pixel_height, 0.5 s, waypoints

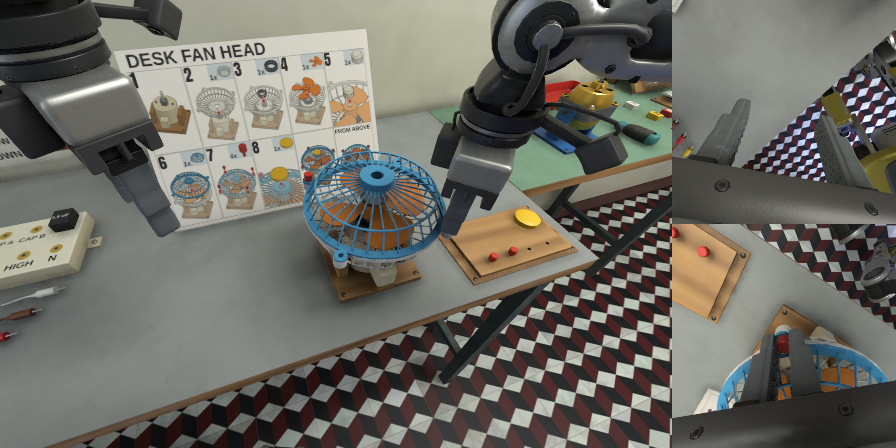R 146 263 253, 0 100 1, -45 0 -89, 11. L -178 187 201, 0 100 0, 75 0 -66, 58. Base. Head 2 47. Camera 414, 0 73 68, 100 0 0

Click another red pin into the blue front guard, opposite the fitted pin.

R452218152499500500513 L146202227500500500500 B500500500 E499500
